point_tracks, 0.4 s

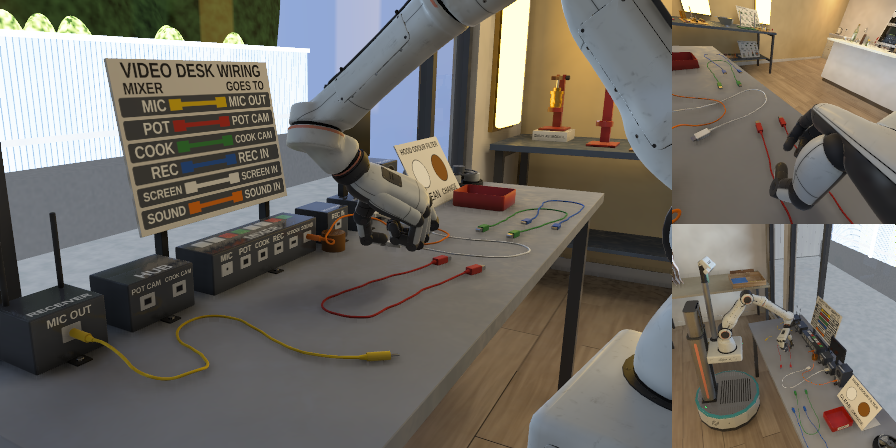R 108 40 1082, 2 78 62, 100 -1 -2, 13, tips 24 43 155, 24 91 156, 9 62 106, -14 57 93, -30 56 84. Base. Camera 372, 0 -97 -25
0: (396.9, 191.5, 1.008)
1: (385.1, 244.9, 1.083)
2: (402.9, 244.7, 1.082)
3: (0.024, 0.043, 0.155)
4: (0.024, 0.091, 0.156)
5: (0.009, 0.062, 0.106)
6: (-0.014, 0.057, 0.093)
7: (-0.030, 0.056, 0.084)
base: (0.000, 0.000, 0.000)

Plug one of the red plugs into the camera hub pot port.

0: (399.6, 189.4, 1.033)
1: (395.9, 241.3, 1.110)
2: (412.9, 242.4, 1.101)
3: (0.024, 0.042, 0.155)
